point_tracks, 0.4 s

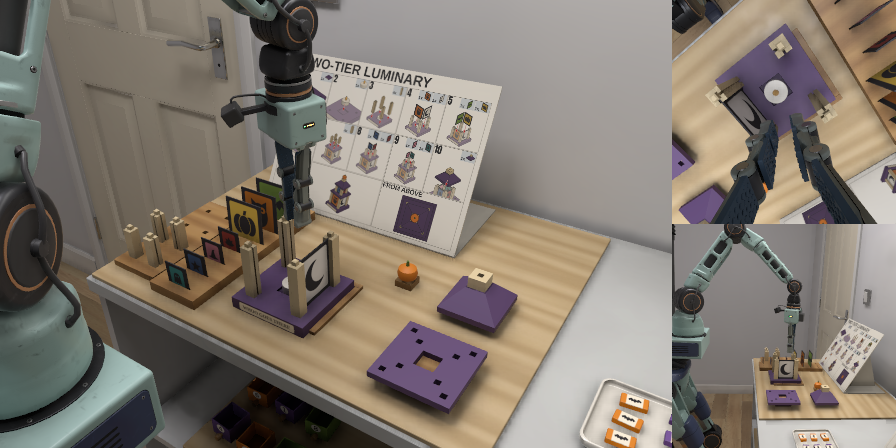R -59 -22 959, 3 85 52, -57 -42 71, 17. Base. Camera 1447, -3 -85 -53
0: (290.8, 135.2, 0.896)
1: (302.4, 213.6, 0.946)
2: (289.5, 203.8, 0.972)
base: (0.000, 0.000, 0.000)

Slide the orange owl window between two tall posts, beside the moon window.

0: (276.9, 122.8, 0.934)
1: (285.5, 199.4, 0.982)
2: (279.9, 188.6, 1.012)
